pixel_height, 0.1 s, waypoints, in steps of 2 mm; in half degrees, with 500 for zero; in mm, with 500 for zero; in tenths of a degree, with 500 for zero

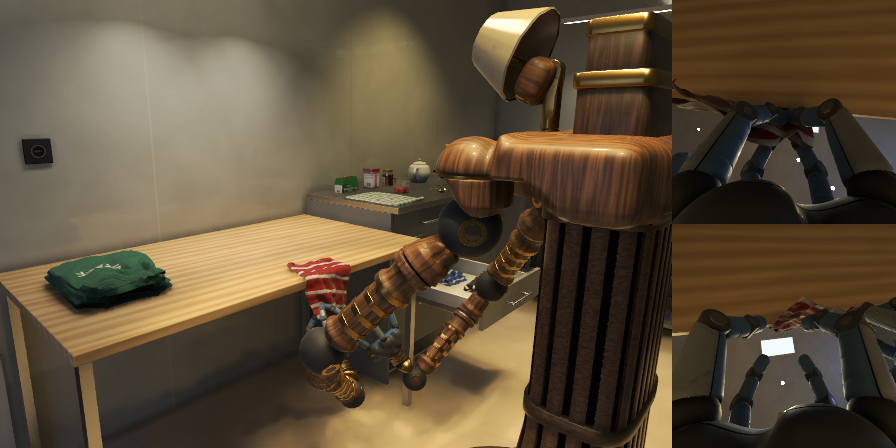R 95 669 1550, -61 -73 31, -3 -37 -93, 74, tips 0 -47 179, 46 0 179, 0 47 179, -47 0 179. L -45 619 1462, -33 -75 57, -93 36 -7, 7, tips 0 15 173, 9 4 171, -2 -11 172, -11 -1 171. Base. Camera 1319, 0 22 98, 100 0 0

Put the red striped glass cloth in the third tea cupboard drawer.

R361312324500500499501t500499500i501500500m500501500r500500500 L321308350499501500493t500482487i473496479m502528478r527501479 B500500500
